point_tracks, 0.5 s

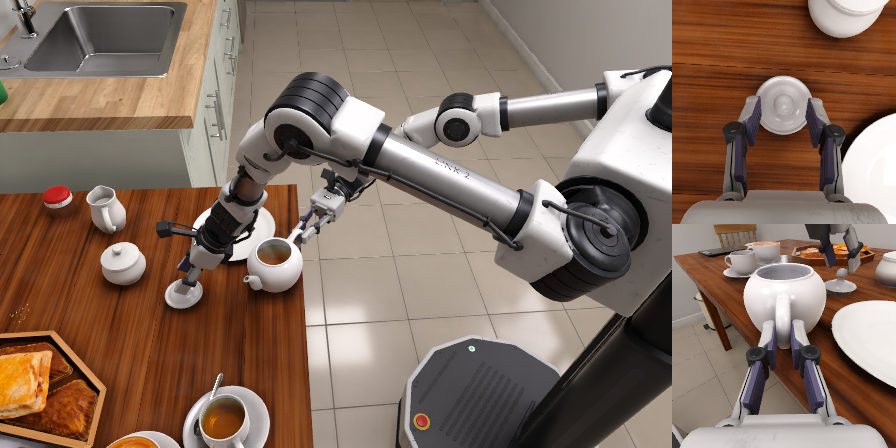R -79 24 1083, -53 64 -55, -85 -41 34, 13. L -316 110 974, -60 60 53, -12 -72 68, 46. Camera 1610, 4 -69 -72
0: (328.9, 201.0, 1.148)
1: (306.7, 236.2, 1.077)
2: (294.9, 230.2, 1.088)
10: (209.5, 242.5, 0.911)
11: (184.6, 263.6, 0.997)
12: (181.3, 289.0, 0.951)

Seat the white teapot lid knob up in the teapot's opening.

0: (328.8, 200.8, 1.148)
1: (304.3, 234.9, 1.079)
2: (297.1, 231.3, 1.086)
10: (207.1, 250.7, 0.927)
11: (182.3, 270.3, 1.013)
12: (178.9, 295.7, 0.968)
